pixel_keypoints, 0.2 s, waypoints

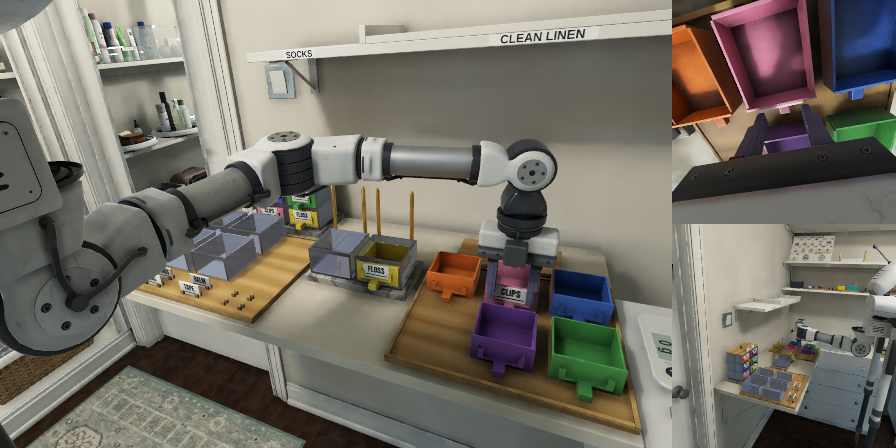R 294 117 662, 7 90 42, 89 13 -43, 48. Base. Camera 456, -8 -91 -42

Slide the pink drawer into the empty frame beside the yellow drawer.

R679527517656615509686623523 B500500500
